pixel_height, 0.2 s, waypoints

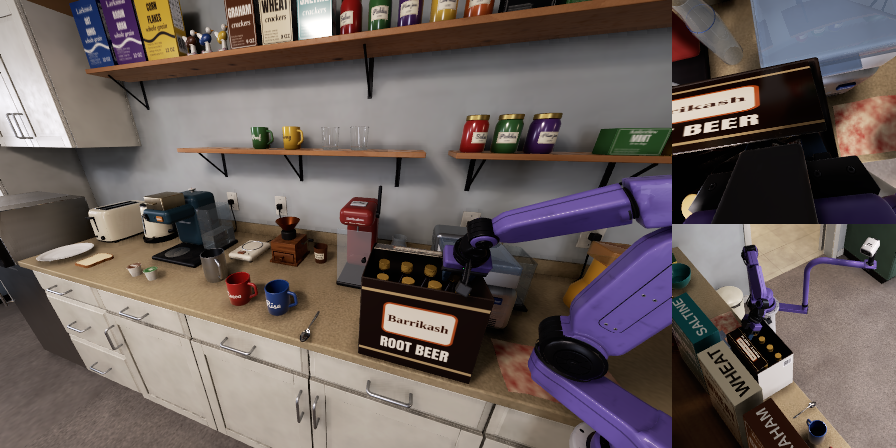R 324 351 519, 18 82 54, 95 0 -31, 39. Camera 566, 0 36 93, 100 0 0

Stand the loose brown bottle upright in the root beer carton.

R454275217500500500506
